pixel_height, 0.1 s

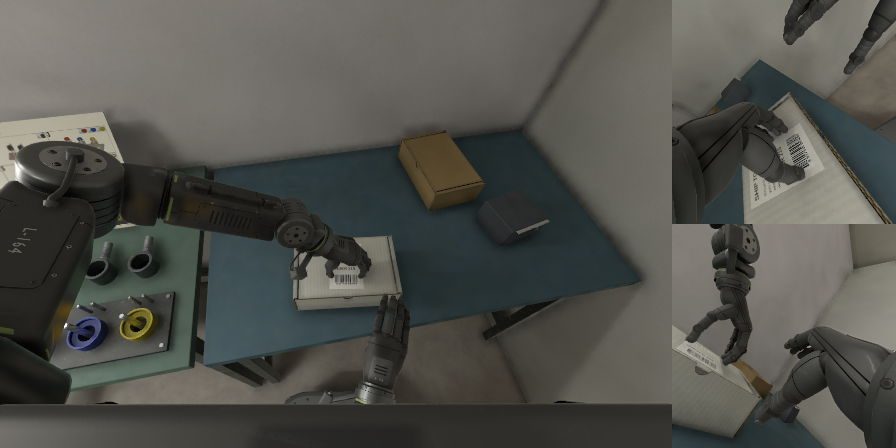R 88 572 164, 25 50 83, 14 -87 48, 81, tips 13 -11 103, 18 89 104, 4 90 105, -11 90 102, -23 88 86. L 22 608 275, 1 100 -7, -100 1 -6, 55, tips 12 -8 105, 18 -72 106, 4 -78 107, -11 -73 103, -23 -74 92. Base. Head 0 56. Camera 703, 0 83 56, 100 0 0

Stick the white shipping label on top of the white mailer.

R381319131500500500500t500500500i500500501m500500500r500500500l500500500 L335264136500500500526t501518499i500484499m500488498r500486499l500489496
